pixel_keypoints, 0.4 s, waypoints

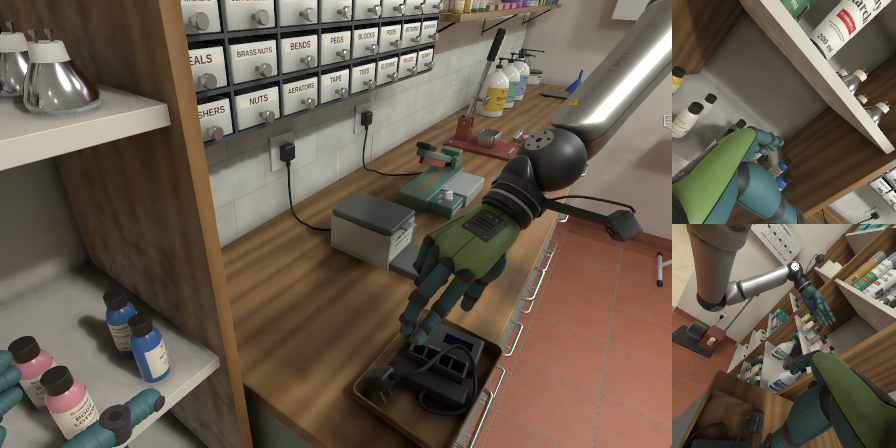R 129 110 463, -28 85 46, -74 12 -67, 96, tips 15 -11 123, 23 105 125, 6 106 125, -10 40 66, -21 39 59. L -181 111 259, 22 -42 88, 98 12 -18, 96, tips 15 12 123, 21 -106 124, 4 -106 125, -13 -107 122, -28 -104 102. Camera 518, 3 -85 -53

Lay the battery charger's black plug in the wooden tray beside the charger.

R658500487636609490583648488t500499500i500500500m500500500l500500500 L079936500
